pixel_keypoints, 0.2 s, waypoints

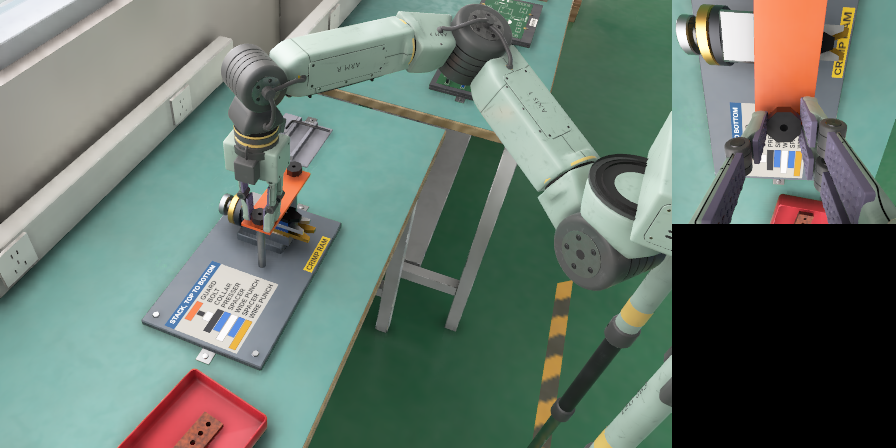R -122 -19 939, -6 70 71, 95 27 -18, 28. Base. Camera 806, 6 -70 -71

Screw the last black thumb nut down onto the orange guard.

R421393500406473502441488499
